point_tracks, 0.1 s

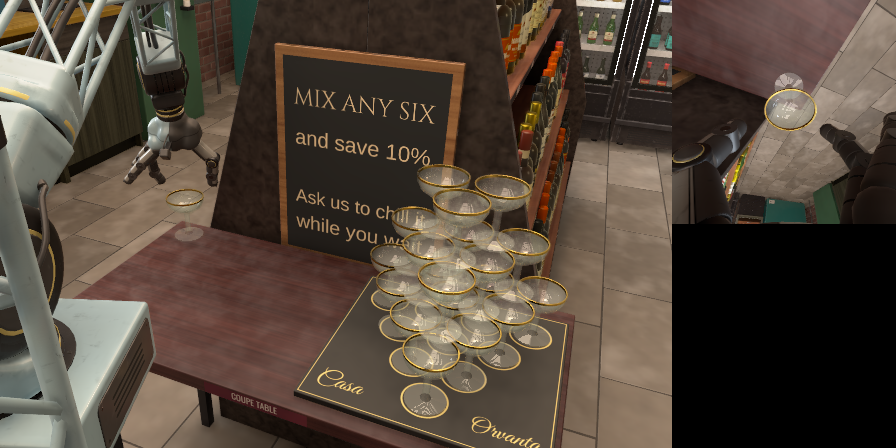R -357 -111 1382, 0 72 70, -100 -5 5, 101, tips 0 -64 176, 30 125 157, 0 61 178, -30 125 157. Base. Camera 721, 2 -88 -48
0: (174.9, 134.7, 1.298)
1: (209.8, 177.4, 1.379)
2: (159.4, 175.3, 1.385)
3: (0.000, -0.064, 0.176)
4: (0.030, 0.125, 0.157)
5: (0.000, 0.061, 0.178)
6: (-0.030, 0.125, 0.157)
base: (0.000, 0.000, 0.000)

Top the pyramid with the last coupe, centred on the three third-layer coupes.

0: (171.1, 137.6, 1.309)
1: (205.9, 179.6, 1.391)
2: (156.1, 177.4, 1.396)
3: (0.000, -0.063, 0.176)
